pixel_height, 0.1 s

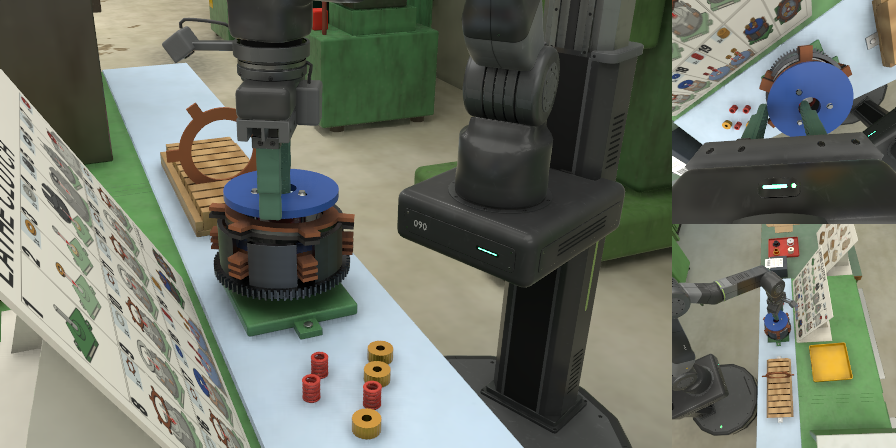R -59 290 670, -1 100 -1, 9 1 100, 46. Base. Camera 429, 0 43 90, 100 0 0

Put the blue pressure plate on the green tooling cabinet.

R271170163501500500490 B500500500
